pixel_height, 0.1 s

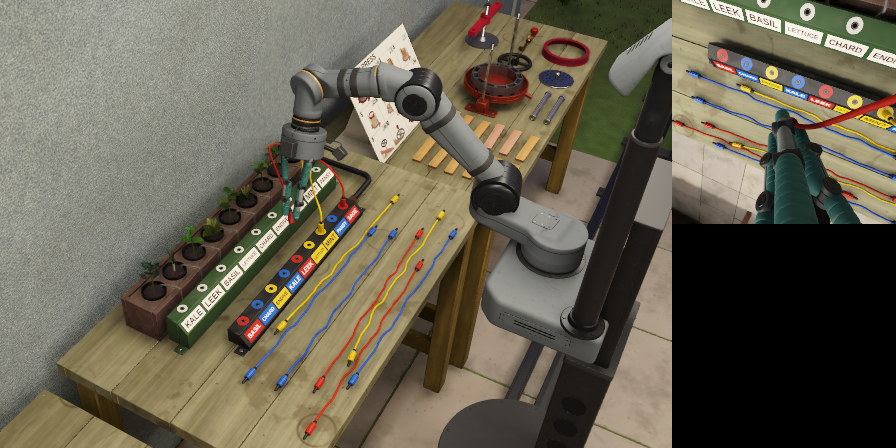R -61 1193 1417, -12 94 -33, -50 23 83, 16. Base. Camera 1417, 2 66 76, 100 -3 0

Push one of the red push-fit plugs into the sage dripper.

R293194227522487511490 B500500500
